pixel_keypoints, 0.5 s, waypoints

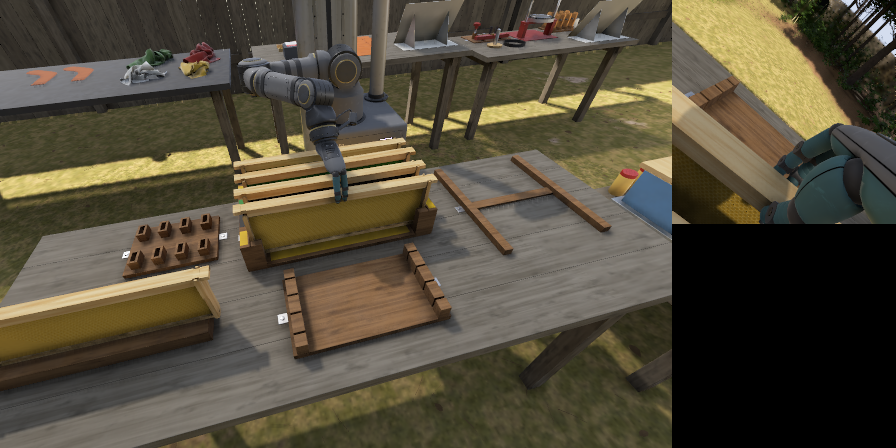R 10 -76 712, 11 74 66, 19 64 -75, 22, tips 8 26 106, 18 61 107, 1 61 110. Base. Camera 613, -3 -72 -69

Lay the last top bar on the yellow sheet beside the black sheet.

R498382506503447499506456514t500504499i500497499m500496499 B500500500
